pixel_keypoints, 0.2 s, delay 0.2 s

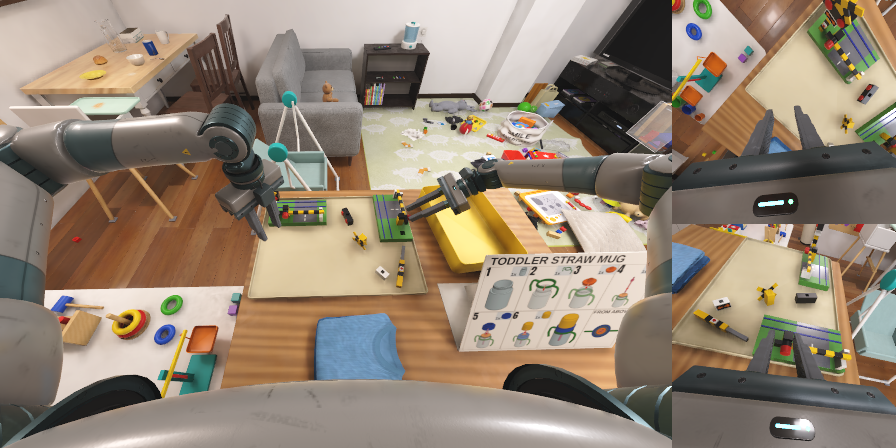R 262 -38 777, -77 42 48, -9 -82 57, 34. L -168 12 563, 0 60 80, 56 -66 49, 39. Camera 696, 0 -60 -80

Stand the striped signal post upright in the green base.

R604461435582511441569490440 L419456500441494500424518500
